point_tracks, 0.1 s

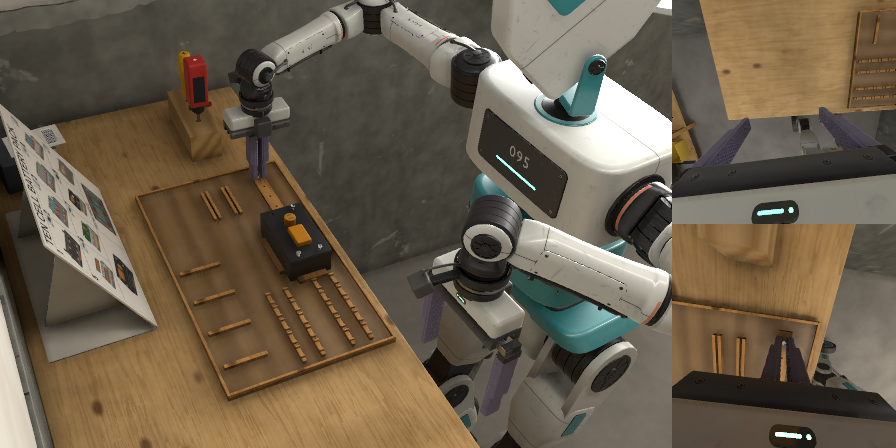R -169 -112 1787, -5 74 67, 90 -26 35, 8. L 167 196 1126, -5 74 67, -50 -60 62, 128. Base. Camera 1154, 5 -74 -67
0: (255.9, 125.3, 1.707)
1: (250.7, 172.6, 1.782)
2: (262.8, 169.5, 1.792)
10: (471.8, 307.7, 1.046)
11: (426.8, 330.1, 1.172)
12: (491.9, 406.9, 1.080)
base: (0.000, 0.000, 0.000)

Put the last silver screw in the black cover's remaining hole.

0: (256.1, 122.7, 1.702)
1: (251.2, 170.1, 1.777)
2: (262.5, 167.2, 1.787)
10: (471.7, 307.8, 1.046)
11: (426.7, 330.1, 1.172)
12: (491.8, 407.0, 1.080)
